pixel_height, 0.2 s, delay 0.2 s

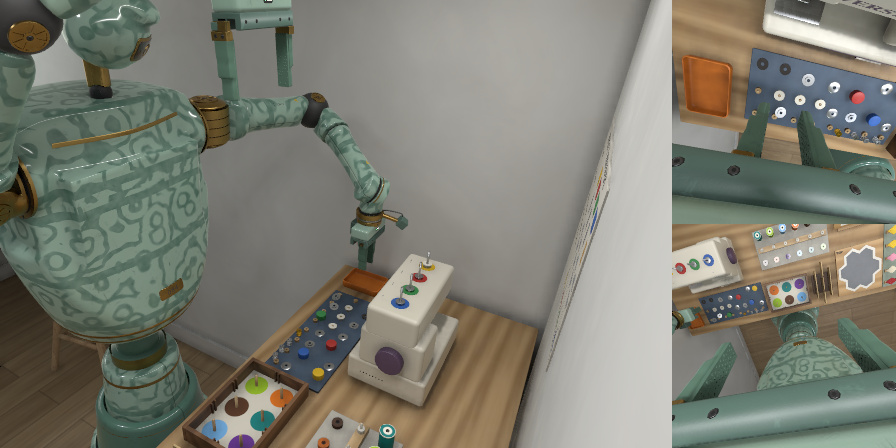R -101 134 669, 5 100 -3, -50 0 -87, 110. L 108 659 1047, 0 100 -1, -49 0 -87, 31. Base. Camera 847, 2 46 89, 100 -4 0

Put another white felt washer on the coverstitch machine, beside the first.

R259083712 L352283101500500500500 B500500500
